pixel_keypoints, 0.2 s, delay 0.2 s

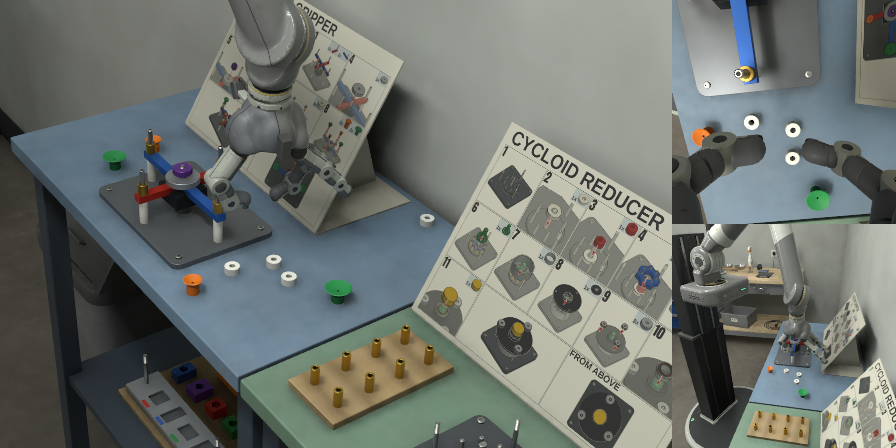R -111 -35 1596, -12 76 64, 89 -21 41, 30, tips 0 -28 158, 30 125 157, 0 26 160, -30 124 157. Camera 962, 5 -83 -55

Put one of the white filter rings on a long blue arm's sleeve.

R455425497438537491466526490t500500500i500499500m500499500r500500500
